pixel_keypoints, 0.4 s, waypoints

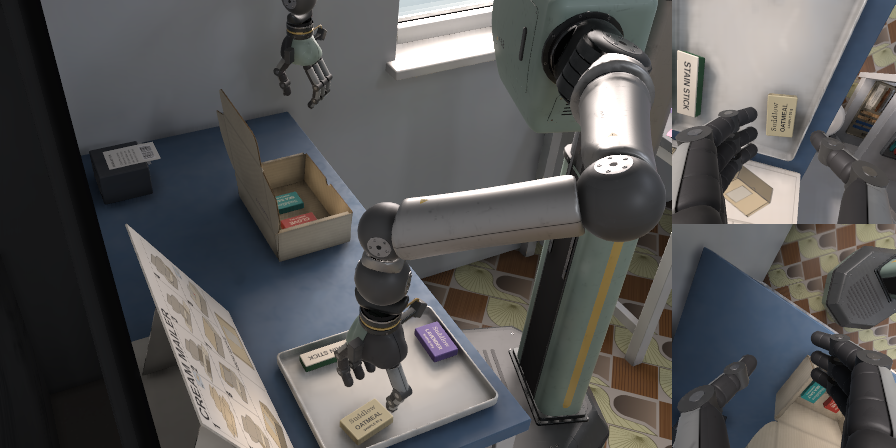R -79 -302 1743, -1 78 63, 88 30 -37, 59, tips 0 -39 145, 23 37 146, 0 37 146, -23 38 146. L 61 251 1164, -1 77 64, 63 50 -60, 58, tips 0 38 145, 23 -37 147, 0 -37 146, -23 -37 146. Base. Camera 1820, 1 -78 -62

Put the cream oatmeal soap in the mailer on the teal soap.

R464233500450297501482310499t500500500i500500500m500500500r500500500 L534702544548800540515751541t500500500i500500500m500500500r500500500 B500500500
